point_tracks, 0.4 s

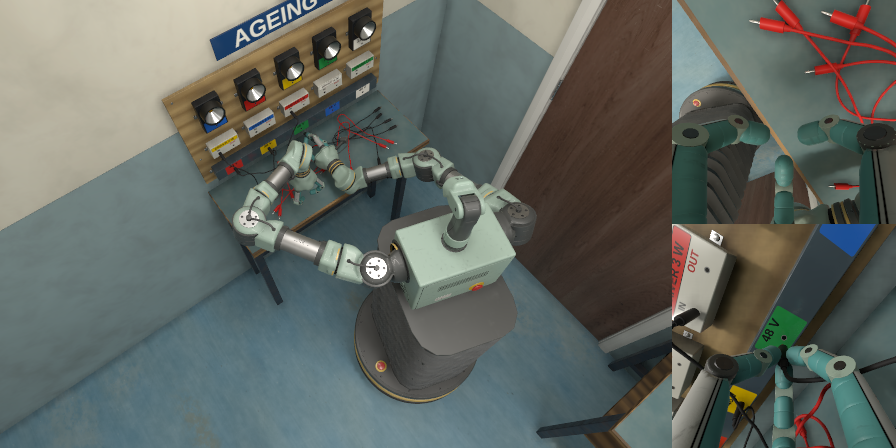R -99 -318 1724, -60 -71 38, 3 45 89, 6, tips 0 -12 146, 9 6 147, -9 5 146. L -107 -105 1636, 3 45 89, -61 -70 37, 29, tips 0 22 133, 20 -11 133, -20 -11 133. Base. Camera 2298, -3 -45 -89
0: (327.5, 158.3, 1.679)
1: (308.0, 134.9, 1.712)
2: (308.6, 139.2, 1.736)
3: (0.000, -0.012, 0.146)
4: (0.009, 0.006, 0.147)
5: (-0.009, 0.005, 0.146)
10: (301.2, 174.9, 1.529)
11: (300.4, 188.5, 1.646)
12: (308.7, 198.0, 1.627)
13: (0.000, 0.022, 0.133)
14: (0.020, -0.011, 0.133)
15: (-0.020, -0.011, 0.133)
base: (0.000, 0.000, 0.000)

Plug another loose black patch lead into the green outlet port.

0: (326.8, 156.9, 1.679)
1: (307.5, 134.4, 1.717)
2: (308.0, 137.7, 1.735)
3: (0.000, 0.003, 0.138)
4: (-0.009, -0.006, 0.134)
5: (0.009, -0.005, 0.133)
10: (301.2, 174.9, 1.529)
11: (300.4, 188.6, 1.646)
12: (308.6, 198.0, 1.627)
14: (0.020, -0.012, 0.133)
15: (-0.019, -0.011, 0.133)
